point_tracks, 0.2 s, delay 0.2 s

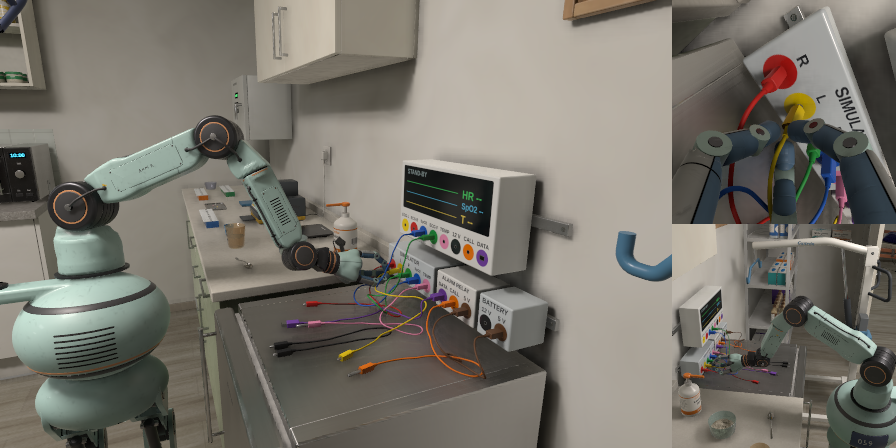R 130 135 1163, 89 21 41, 46 -29 -84, 8, tips 0 -12 147, 11 6 147, -10 6 147. Base. Camera 483, 0 -97 -24
0: (343.8, 264.2, 1.113)
1: (379.1, 272.6, 1.174)
2: (384.7, 270.7, 1.151)
3: (0.000, -0.012, 0.147)
4: (0.011, 0.006, 0.147)
5: (-0.010, 0.006, 0.147)
base: (0.000, 0.000, 0.000)

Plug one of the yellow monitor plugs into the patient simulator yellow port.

0: (344.7, 262.2, 1.113)
1: (380.7, 270.5, 1.171)
2: (384.8, 269.0, 1.154)
3: (0.000, -0.007, 0.144)
4: (0.004, 0.002, 0.143)
5: (-0.002, 0.001, 0.143)
